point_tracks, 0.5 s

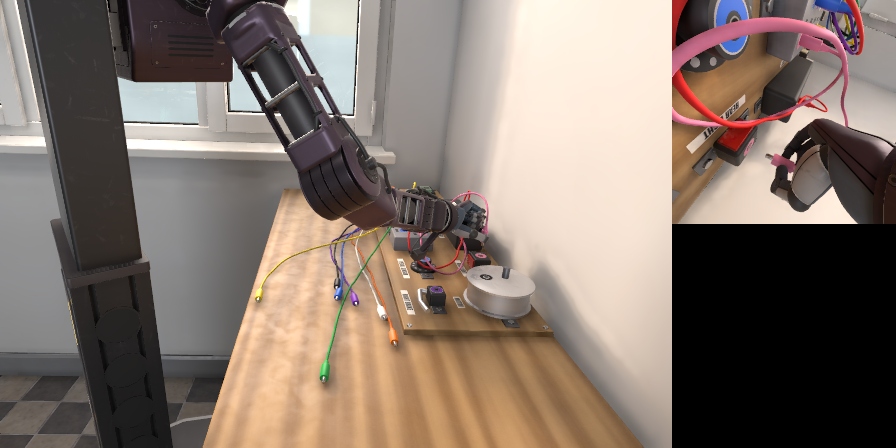R 313 25 895, 91 41 3, 15 -39 91, 1, tips 14 30 90, 16 48 91, 5 38 53, -9 35 47, -18 35 43. Base. Camera 420, 3 -93 -36
0: (435.1, 210.9, 0.892)
1: (488.9, 237.3, 0.886)
2: (487.2, 233.1, 0.905)
3: (0.014, 0.030, 0.090)
4: (0.016, 0.048, 0.091)
5: (0.005, 0.038, 0.053)
6: (-0.009, 0.035, 0.047)
7: (-0.018, 0.035, 0.043)
base: (0.000, 0.000, 0.000)

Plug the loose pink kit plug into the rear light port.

0: (435.0, 211.5, 0.892)
1: (488.6, 237.9, 0.887)
2: (487.0, 233.9, 0.905)
3: (0.019, 0.055, 0.070)
4: (0.022, 0.023, 0.070)
